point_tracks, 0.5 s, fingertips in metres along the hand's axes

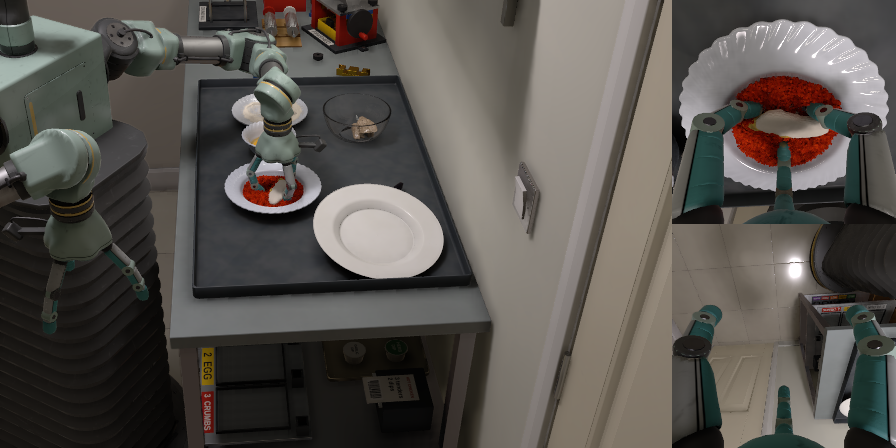R -375 103 1333, -3 81 59, 45 -51 73, 142, tips 0 -82 147, 71 41 147, -71 41 147. L -126 -76 1943, -3 81 59, 50 52 -69, 59, tips 0 38 147, 32 -18 147, -33 -19 146. Base. Camera 1108, 3 -81 -59
0: (75.2, 227.4, 1.262)
1: (49.0, 323.5, 1.274)
2: (120.2, 262.4, 1.392)
3 thumb: (0.000, -0.082, 0.147)
4 index: (0.071, 0.041, 0.147)
5 middle: (-0.071, 0.041, 0.147)
10: (277.0, 141.2, 1.872)
11: (285.9, 197.4, 1.915)
12: (269.5, 179.5, 1.970)
13 thumb: (0.000, 0.038, 0.147)
14 index: (0.032, -0.018, 0.147)
15 middle: (-0.033, -0.019, 0.146)
base: (0.000, 0.000, 0.000)

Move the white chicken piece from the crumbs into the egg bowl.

0: (75.1, 227.4, 1.262)
1: (49.0, 323.5, 1.274)
2: (120.1, 262.3, 1.392)
10: (269.4, 128.8, 1.854)
11: (278.6, 185.8, 1.897)
12: (262.1, 168.0, 1.952)
14 index: (0.032, -0.019, 0.147)
15 middle: (-0.032, -0.019, 0.146)
